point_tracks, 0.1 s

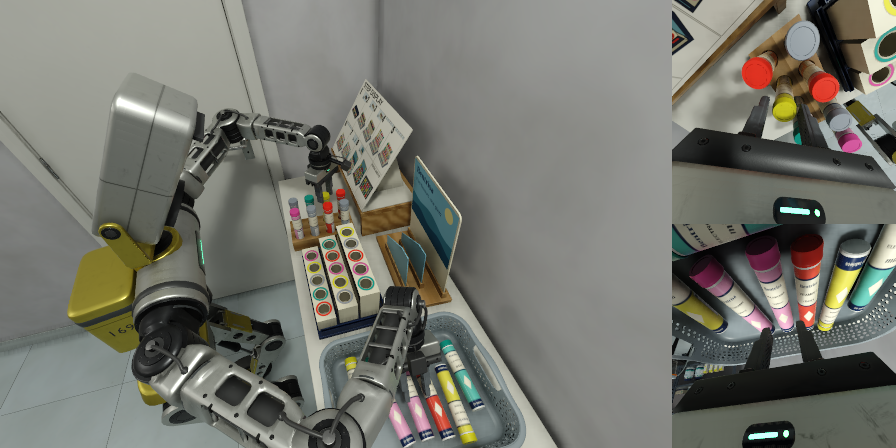R 169 353 630, 19 96 22, 97 -22 12, 34. L -37 -97 1001, 8 71 70, -57 61 -55, 40. Base. Camera 791, -8 -71 -70
0: (407.3, 340.9, 0.603)
1: (402.9, 394.0, 0.627)
2: (426.9, 386.8, 0.633)
10: (319.9, 163.8, 0.917)
11: (318.6, 199.2, 0.984)
12: (329.2, 189.1, 1.017)
base: (0.000, 0.000, 0.000)

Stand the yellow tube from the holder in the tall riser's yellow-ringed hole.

0: (407.3, 340.8, 0.603)
1: (402.9, 394.0, 0.626)
2: (426.9, 386.8, 0.633)
10: (320.2, 168.5, 0.929)
11: (319.0, 203.2, 0.997)
12: (329.4, 193.1, 1.030)
